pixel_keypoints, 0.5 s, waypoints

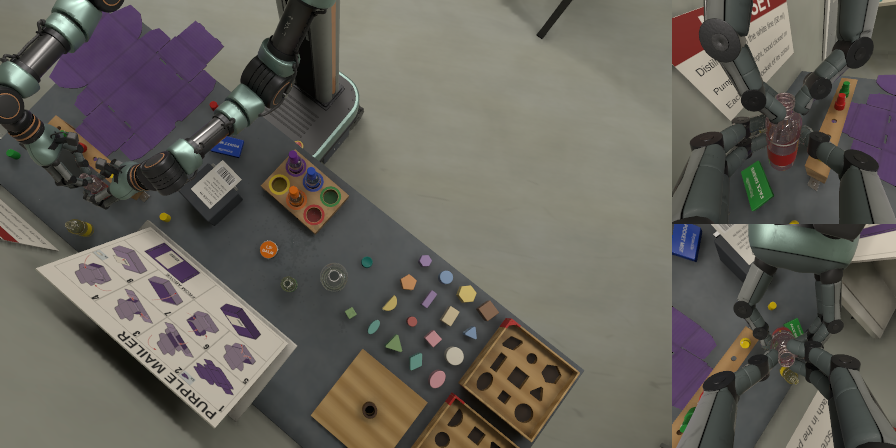R -572 -110 1077, 25 49 84, 0 87 -50, 8, tips 0 -13 145, 12 11 146, -12 12 146. L -558 -90 1111, -86 6 51, 18 -90 41, 30, tips 0 23 144, 12 -25 146, -12 -24 146. Base. Camera 1303, 0 -17 -99

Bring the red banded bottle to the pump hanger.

R208376500251414504246438496t500490500i500511501m500510500 L295433500265431497259451503t500472487i500523492m500524492 B500500500
